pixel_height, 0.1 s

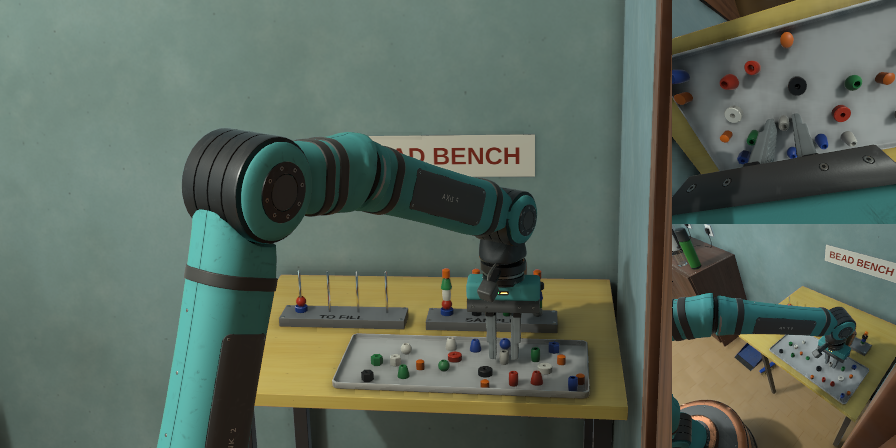R 227 730 1589, 0 100 0, -98 0 19, 23. Camera 757, -2 30 95, 100 5 0

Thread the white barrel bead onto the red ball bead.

R503354019
